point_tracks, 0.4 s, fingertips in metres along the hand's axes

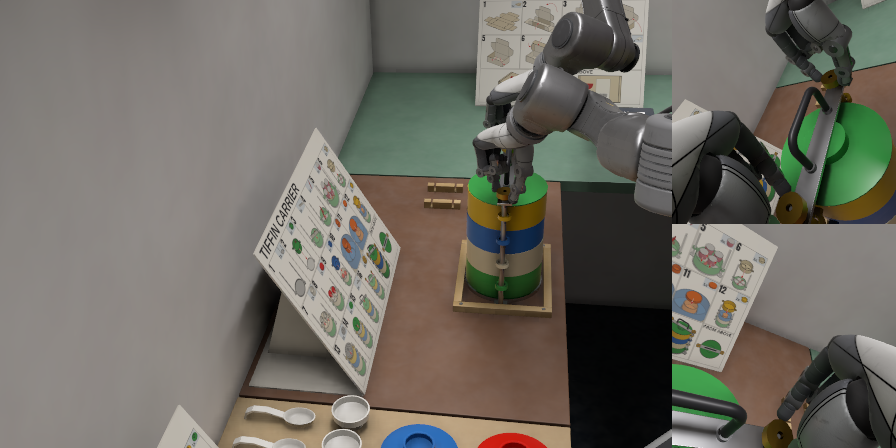R 310 -145 1527, 7 84 54, -82 -26 52, 17, tips 15 27 134, 16 73 136, 7 49 68, -11 46 61. L 276 -56 1392, 8 85 53, 51 42 -75, 16, tips 15 -29 134, 17 -72 135, 7 -49 68, -12 -47 60. Base. Camera 950, -7 -85 -53
0: (510.5, 79.8, 1.462)
1: (517.5, 144.3, 1.517)
2: (498.4, 139.9, 1.536)
3 thumb: (0.015, 0.027, 0.134)
4 index: (0.016, 0.073, 0.136)
5 middle: (0.007, 0.049, 0.068)
6 ring: (-0.011, 0.046, 0.061)
10: (506.0, 121.6, 1.328)
11: (511.2, 192.8, 1.378)
12: (496.6, 184.2, 1.405)
13 thumb: (0.015, -0.029, 0.134)
14 index: (0.017, -0.072, 0.135)
15 middle: (0.007, -0.049, 0.068)
16 ring: (-0.012, -0.047, 0.060)
base: (0.000, 0.000, 0.000)

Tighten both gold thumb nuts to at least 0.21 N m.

0: (510.5, 79.3, 1.464)
1: (517.9, 139.8, 1.532)
2: (498.2, 143.9, 1.524)
4 index: (0.016, 0.075, 0.136)
5 middle: (0.006, 0.048, 0.077)
6 ring: (-0.011, 0.044, 0.070)
10: (505.9, 121.1, 1.329)
11: (514.9, 188.4, 1.388)
12: (491.7, 187.1, 1.397)
13 thumb: (0.015, -0.027, 0.134)
14 index: (0.017, -0.074, 0.135)
15 middle: (0.007, -0.047, 0.076)
16 ring: (-0.011, -0.046, 0.066)
